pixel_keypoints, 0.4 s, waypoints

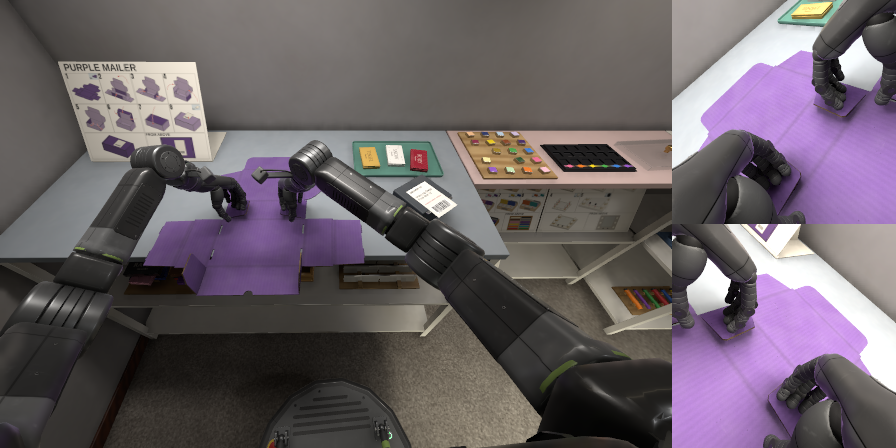R -132 -33 700, -12 78 62, -43 -60 67, 37, tips 15 21 124, 20 74 125, 4 73 125, -12 73 122, -27 75 109. L -281 -34 698, 11 77 63, -40 61 -68, 38, tips 15 -21 124, 21 -75 125, 4 -72 125, -12 -73 122, -28 -75 109. Base. Head -5 47. Camera 1339, 1 -63 -78

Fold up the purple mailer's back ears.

R440432432453501444443482451t500500500i501500500m500500501r500500500l500500500 L379427425386493449400477441t500494500i500503500m500501500r500501500l500502500 B500500500
